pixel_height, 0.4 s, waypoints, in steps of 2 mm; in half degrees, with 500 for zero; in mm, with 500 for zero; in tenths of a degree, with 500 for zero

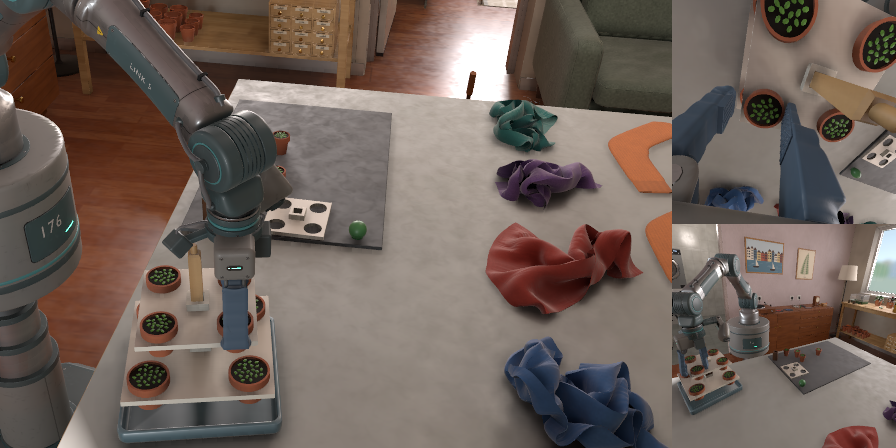R -100 667 753, -2 100 7, -12 -7 99, 58. Base. Camera 1679, 3 57 82, 100 -5 0

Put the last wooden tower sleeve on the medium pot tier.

R230268525499495499500
